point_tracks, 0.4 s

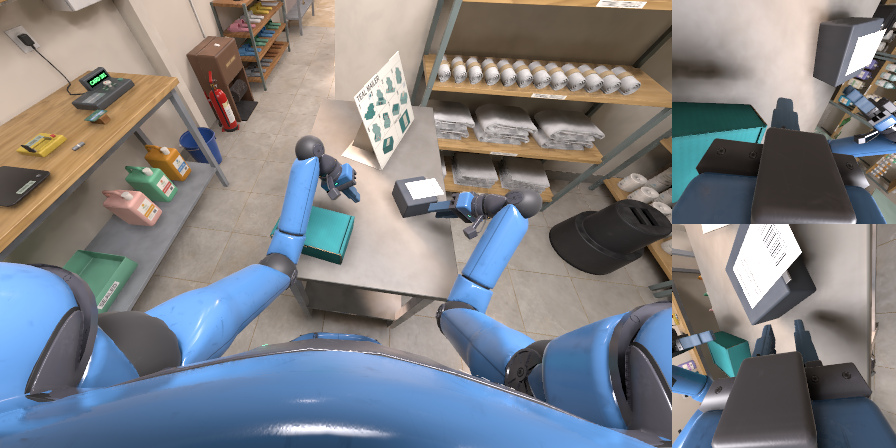R 326 -43 725, -52 3 85, 77 44 45, 30. L 64 -87 723, 59 45 67, 81 -27 -53, 0. Base. Camera 669, 0 -54 -84
0: (474.6, 206.4, 0.622)
1: (431.1, 206.1, 0.713)
2: (439.9, 213.3, 0.736)
10: (332.9, 173.9, 0.642)
11: (357.6, 195.1, 0.718)
12: (352.3, 197.1, 0.728)
base: (0.000, 0.000, 0.000)

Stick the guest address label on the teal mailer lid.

0: (488.3, 203.0, 0.683)
1: (444.5, 196.7, 0.733)
2: (445.6, 206.1, 0.768)
10: (333.0, 173.9, 0.642)
11: (357.6, 195.1, 0.718)
12: (352.3, 197.1, 0.728)
